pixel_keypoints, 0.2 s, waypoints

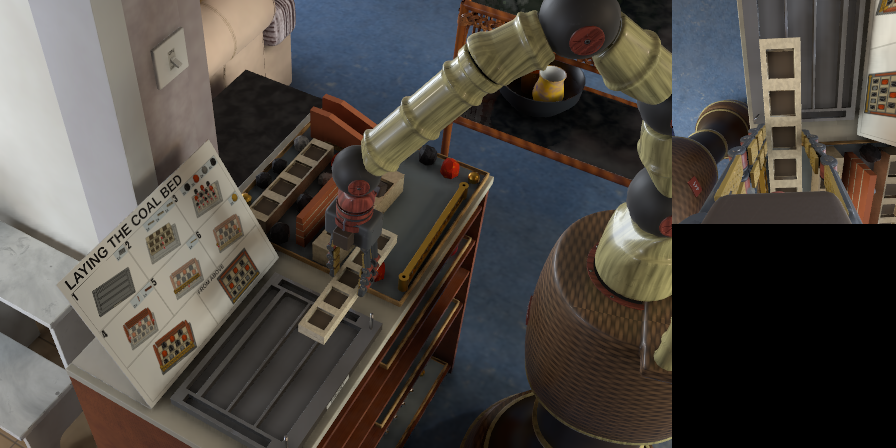R 27 95 1596, -3 65 76, -86 -40 31, 53. Base. Camera 1369, 1 -68 -73

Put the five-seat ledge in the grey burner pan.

R489570461503644462473623462 B501500500
